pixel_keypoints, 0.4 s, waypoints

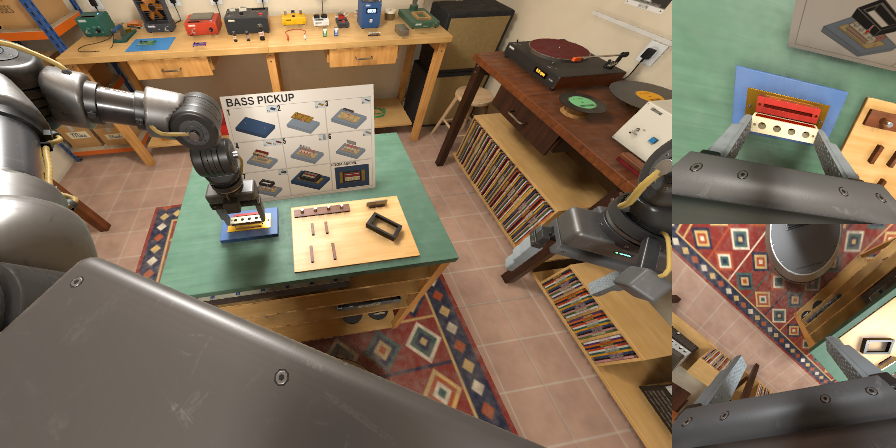R 343 79 385, 0 59 81, -94 -29 21, 110. L -249 -15 675, 0 59 81, 99 -12 8, 83. Base. Head 21 54. Camera 595, 0 -59 -81

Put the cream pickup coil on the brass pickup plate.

R789510500 L395447508427489506392496507 B500500500
